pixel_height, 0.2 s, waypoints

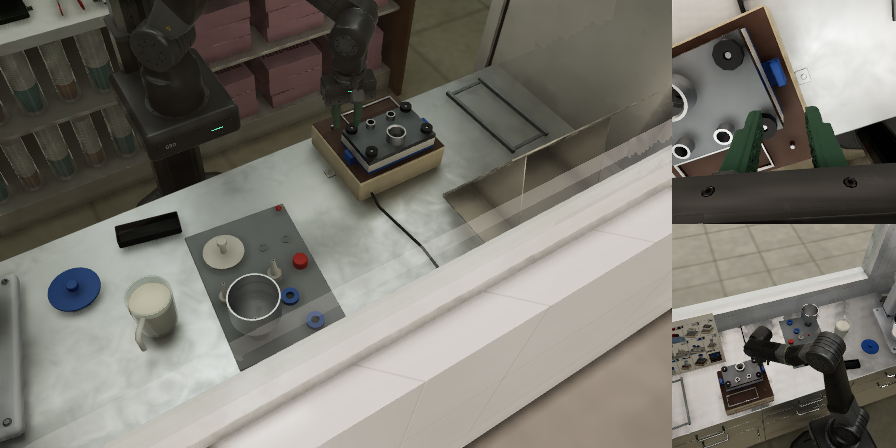R 53 914 984, 0 100 0, -97 0 -26, 35. Base. Camera 1099, 3 80 60, 100 -3 0

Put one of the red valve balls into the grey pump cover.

R323136171499500500500 B500500500
